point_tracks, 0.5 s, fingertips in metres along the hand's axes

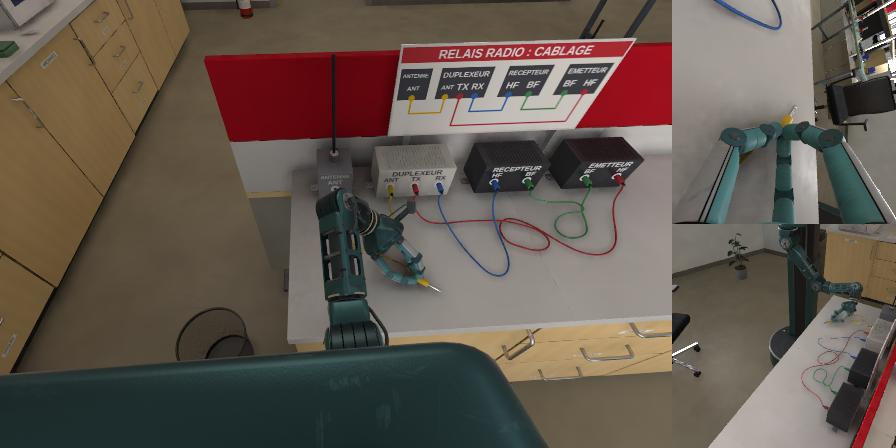R 176 112 712, 66 74 12, -31 41 -86, 3, tips 0 -11 152, 6 3 150, -10 6 153. Base. Head 86 52. Camera 653, 0 -61 -79
0: (379.5, 233.4, 0.698)
1: (414.9, 270.5, 0.722)
2: (413.9, 276.2, 0.702)
3 thumb: (0.000, -0.011, 0.152)
4 index: (0.006, 0.003, 0.150)
5 middle: (-0.010, 0.006, 0.153)
base: (0.000, 0.000, 0.000)
head: (1.499, 0.909)

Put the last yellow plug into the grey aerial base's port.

0: (378.0, 218.7, 0.673)
1: (414.7, 258.0, 0.696)
2: (413.7, 262.8, 0.679)
3 thumb: (0.000, -0.008, 0.151)
4 index: (0.007, 0.004, 0.151)
5 middle: (-0.005, 0.003, 0.151)
base: (0.000, 0.000, 0.001)
head: (1.496, 0.909)
